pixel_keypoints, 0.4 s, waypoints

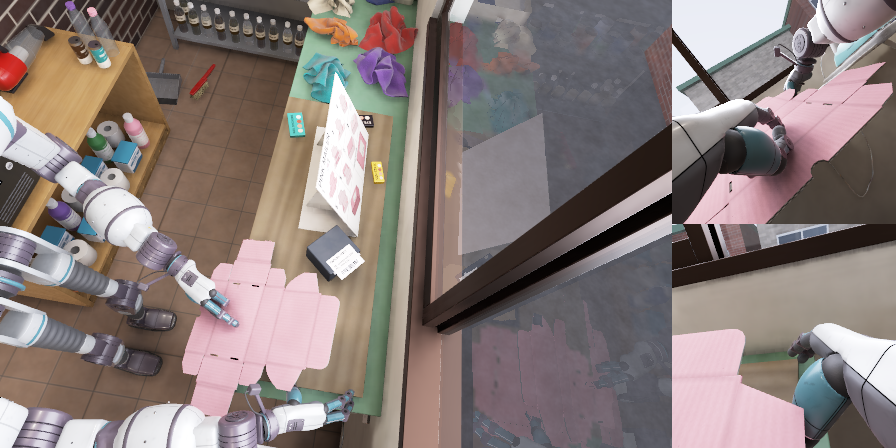R -42 422 1006, 26 -23 94, 94 29 -18, 119, tips 19 -24 146, 30 140 147, 6 141 148. L -323 247 1116, 50 61 62, -68 -18 71, 0, tips 44 -95 117, 38 -137 149, 7 -50 80. Base. Camera 1949, 11 -43 -90

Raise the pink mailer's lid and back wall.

R467778485460715488509747482t510500500i500500500m501501500 L366593485386621497391625500t500500501i502504502m500500500 B500501501
